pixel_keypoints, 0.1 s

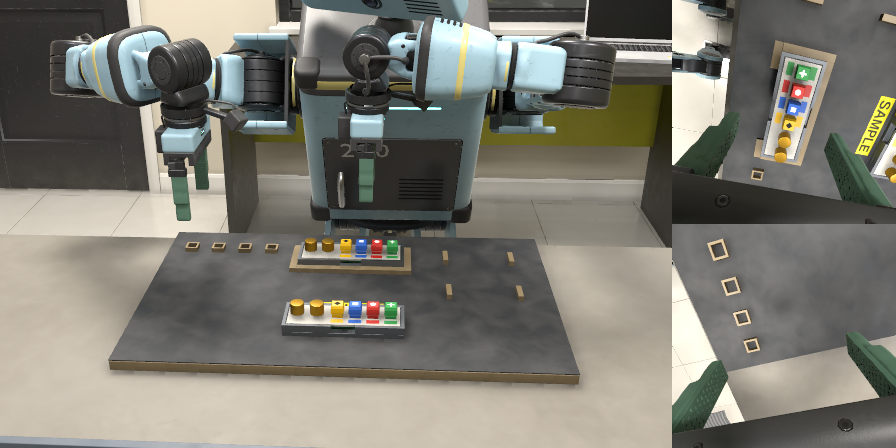R -223 -43 1272, 2 90 43, -8 43 -90, 110. L 50 -64 1288, 1 91 42, -8 42 -90, 79. Base. Camera 644, -1 -90 -43

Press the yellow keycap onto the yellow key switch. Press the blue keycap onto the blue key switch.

R350350500 L542303495540436484542392506 B500500500
